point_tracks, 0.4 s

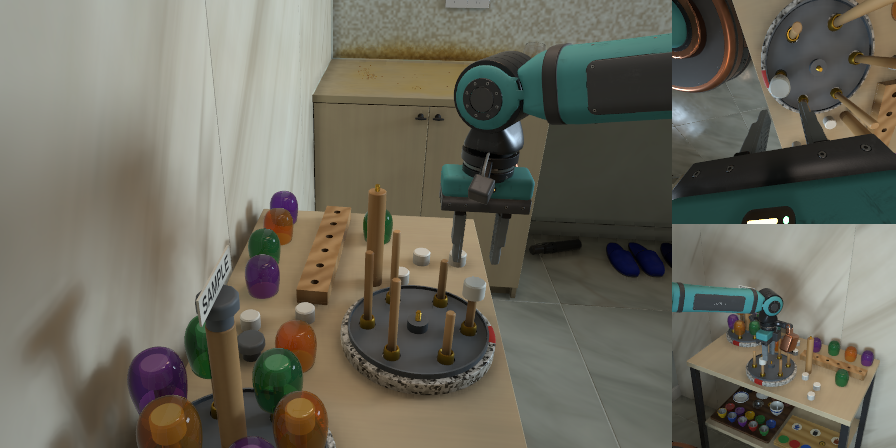R 192 39 768, 0 88 48, -99 -5 9, 40. Camera 1316, 0 -88 -47
0: (486.4, 171.0, 0.711)
1: (497.2, 252.9, 0.765)
2: (452.8, 250.4, 0.771)

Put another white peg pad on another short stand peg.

0: (475.3, 162.9, 0.819)
1: (486.8, 235.2, 0.873)
2: (445.3, 233.0, 0.879)
